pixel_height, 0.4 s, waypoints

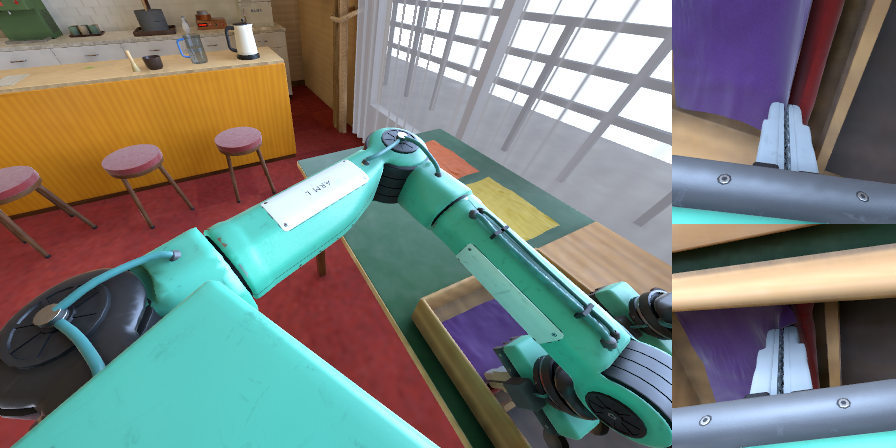R 476 492 188, -10 97 24, 39 25 -88, 2. L 277 493 102, -10 97 24, 39 26 -88, 2. Base. Camera 533, 0 72 70, 100 0 0

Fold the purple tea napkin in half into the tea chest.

R577328041498501499498 L496379040497500499498 B500500500
